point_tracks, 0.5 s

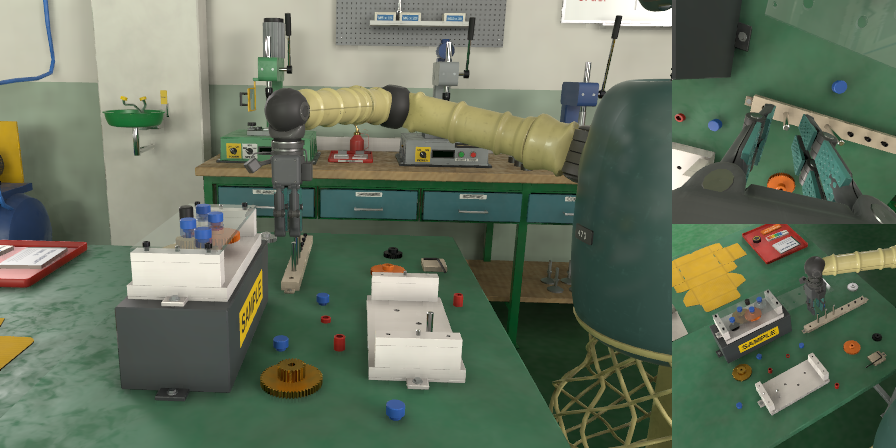R -97 2 1211, 0 97 24, 4 -24 97, 34. Base. Camera 1271, 2 -97 -25
0: (286.8, 165.8, 1.182)
1: (286.2, 227.2, 1.185)
2: (289.2, 220.8, 1.237)
base: (0.000, 0.000, 0.000)

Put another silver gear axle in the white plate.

0: (284.8, 165.7, 1.188)
1: (284.0, 226.8, 1.192)
2: (287.1, 220.3, 1.244)
